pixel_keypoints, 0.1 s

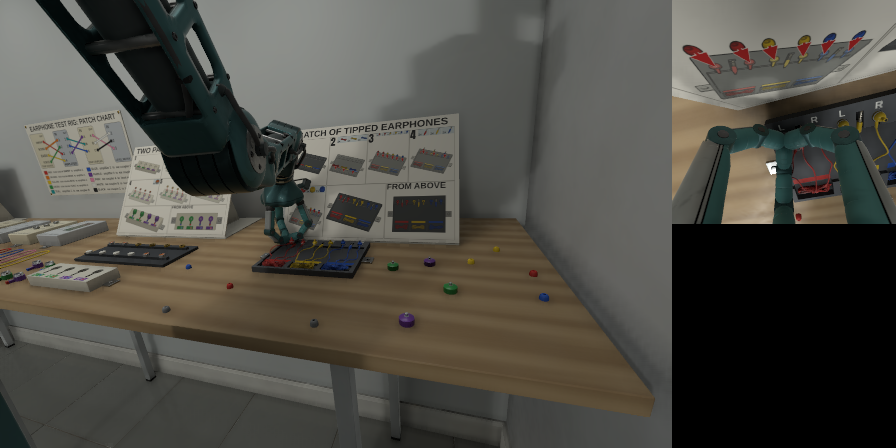R -112 42 712, 10 95 30, 45 23 -87, 0, tips 0 -8 136, 7 4 136, -8 4 136. Base. Camera 255, -10 -95 -30

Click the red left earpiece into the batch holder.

R445449499t500498499i501501500m499500499 B500500500
